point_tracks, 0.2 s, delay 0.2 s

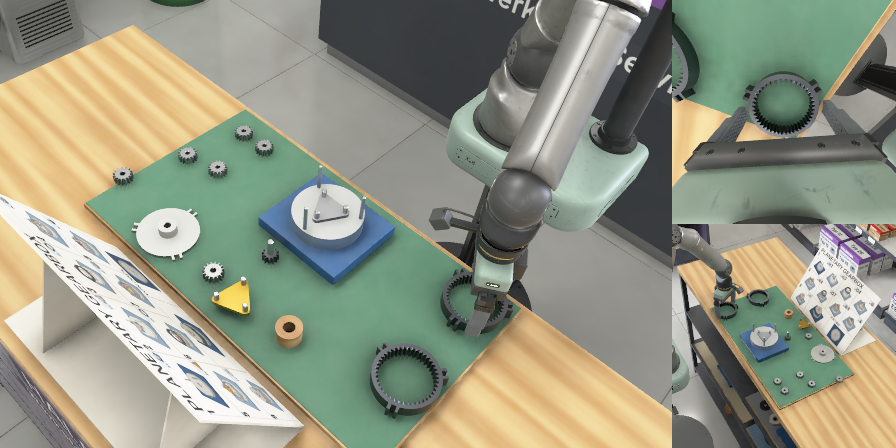R 214 108 1014, -8 64 77, 21 -74 64, 110. Camera 866, 8 -64 -76
0: (496.9, 246.0, 0.922)
1: (472.4, 330.6, 0.972)
2: (479.2, 261.2, 1.055)

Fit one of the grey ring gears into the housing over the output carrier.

0: (494.2, 251.2, 0.931)
1: (470.0, 334.7, 0.982)
2: (477.0, 265.7, 1.065)
